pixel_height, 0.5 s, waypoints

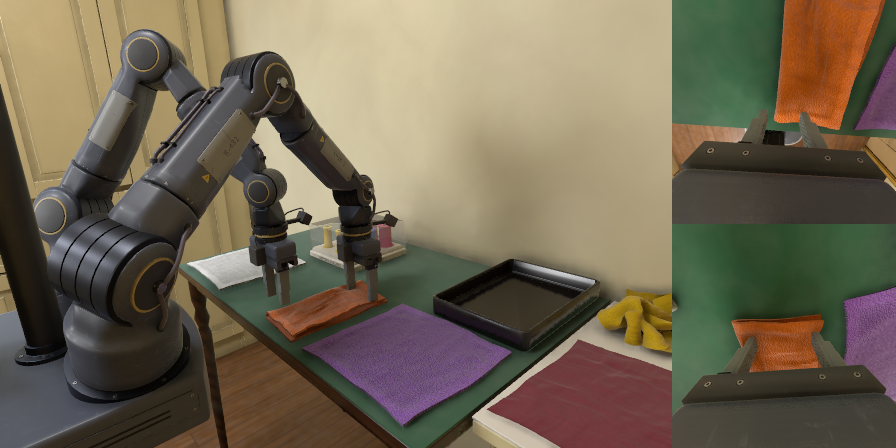R 31 392 854, 3 100 -5, 50 -5 -87, 78. L -145 360 787, 0 100 0, 61 0 -79, 45. Base. Camera 412, -2 27 96, 100 7 0

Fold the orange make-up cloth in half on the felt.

R360283034500500500501 L276294050501500499500
